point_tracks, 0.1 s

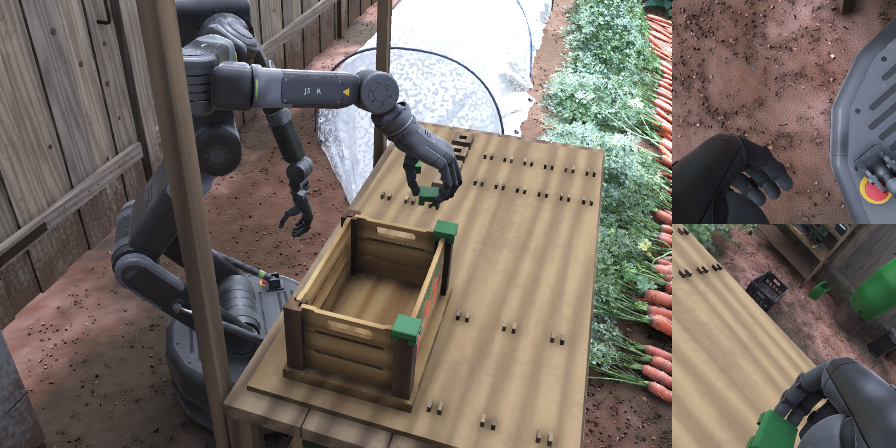R 169 -62 1194, 1 82 57, 99 6 -10, 31, tips 15 25 124, 20 70 125, 4 70 125, -12 63 121, -28 66 109. L -157 18 2175, -64 67 37, -76 -48 -44, 42, tips 15 -18 125, 21 -75 125, 4 -75 125, -12 -76 122, -27 -78 109. Base. Camera 1672, -1 -82 -57
0: (432.8, 129.7, 1.125)
1: (414.0, 188.3, 1.197)
2: (442.1, 189.7, 1.191)
3: (0.015, 0.025, 0.124)
4: (0.020, 0.070, 0.125)
5: (0.004, 0.070, 0.125)
6: (-0.012, 0.063, 0.121)
7: (-0.028, 0.066, 0.109)
10: (310.3, 203.5, 2.131)
11: (280.3, 223.8, 2.162)
12: (295.1, 232.7, 2.189)
13: (0.015, -0.018, 0.125)
14: (0.021, -0.075, 0.125)
15: (0.004, -0.075, 0.125)
16: (-0.012, -0.076, 0.122)
17: (-0.027, -0.078, 0.109)
base: (0.000, 0.000, 0.000)

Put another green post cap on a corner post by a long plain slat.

0: (433.0, 129.6, 1.125)
1: (418.1, 188.4, 1.196)
2: (438.2, 189.5, 1.192)
3: (0.017, 0.043, 0.119)
4: (0.021, 0.058, 0.122)
5: (0.004, 0.063, 0.123)
10: (310.4, 203.5, 2.131)
11: (280.4, 223.9, 2.162)
12: (295.1, 232.7, 2.189)
13: (0.015, -0.018, 0.124)
17: (-0.027, -0.077, 0.109)
base: (0.000, 0.000, -0.035)
